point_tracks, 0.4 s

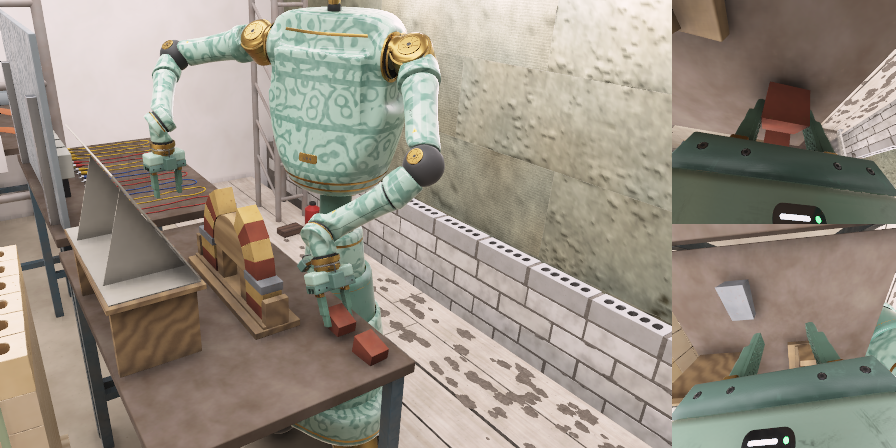R -497 -97 1701, -1 91 41, 75 -26 61, 59. L 5 225 1372, 20 98 6, 84 -21 50, 50. Base. Camera 800, 2 -91 -41
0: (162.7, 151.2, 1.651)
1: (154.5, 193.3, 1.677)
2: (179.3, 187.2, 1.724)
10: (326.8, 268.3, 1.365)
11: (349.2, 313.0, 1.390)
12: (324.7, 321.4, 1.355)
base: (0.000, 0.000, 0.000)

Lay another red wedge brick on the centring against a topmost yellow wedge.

0: (162.7, 151.2, 1.651)
1: (154.5, 193.3, 1.677)
2: (179.3, 187.2, 1.725)
10: (324.4, 258.3, 1.365)
11: (344.0, 303.3, 1.395)
12: (321.9, 310.7, 1.363)
